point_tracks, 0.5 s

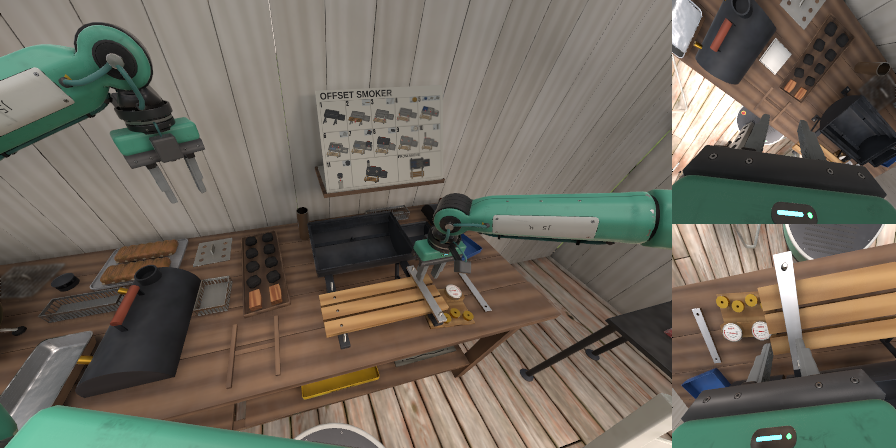R 250 138 611, 0 76 65, -97 15 -18, 34. L -292 -65 436, 0 76 66, 72 -45 52, 42. Base. Head 6 41. Camera 675, 0 -75 -66
0: (440.0, 242.4, 0.534)
1: (435.5, 271.7, 0.616)
2: (417.6, 275.4, 0.606)
10: (152.5, 125.5, 0.357)
11: (201.7, 183.9, 0.452)
12: (167.3, 195.8, 0.420)
base: (0.000, 0.000, 0.000)
head: (0.103, 0.715)

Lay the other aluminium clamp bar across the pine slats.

0: (474.4, 243.7, 0.579)
1: (467.3, 270.7, 0.661)
2: (448.8, 274.0, 0.653)
10: (153.2, 125.3, 0.357)
11: (202.2, 183.8, 0.452)
12: (167.8, 195.7, 0.419)
head: (0.102, 0.716)
